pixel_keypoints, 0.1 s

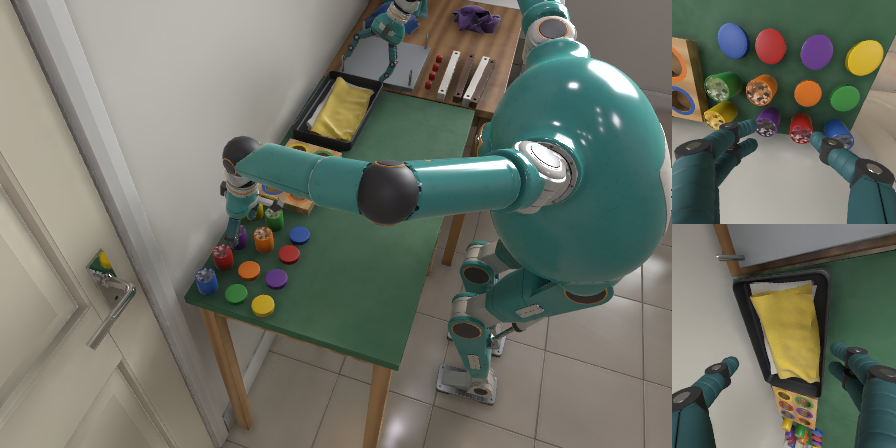R 86 -444 1531, -48 65 59, 82 57 4, 100, tips 0 -59 146, 12 58 147, -12 57 147. L -201 5 1165, -16 53 83, -28 79 -55, 57, tips 0 38 146, 12 -37 146, -12 -37 147. Base. Camera 1009, 1 -65 -76

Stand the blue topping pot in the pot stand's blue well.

R552205500510241499548281499t500500500i500500500m500500500 L397467494387540489402495495t500500500i500500500m500500500 B500500500
